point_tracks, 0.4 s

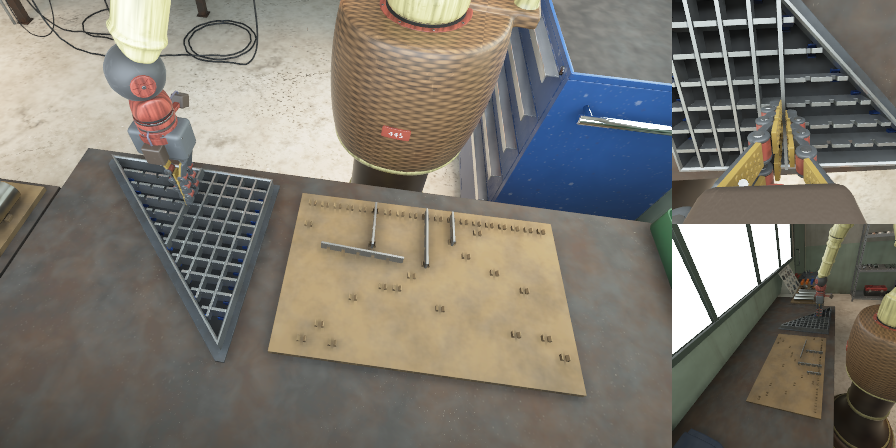R -302 -66 819, -4 56 83, -99 -15 6, 3. Camera 714, 4 -56 -83
0: (167.6, 147.7, 0.720)
1: (191.2, 191.0, 0.819)
2: (180.1, 189.3, 0.820)

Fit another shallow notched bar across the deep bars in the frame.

0: (167.8, 149.0, 0.722)
1: (190.6, 191.9, 0.820)
2: (181.0, 190.4, 0.822)
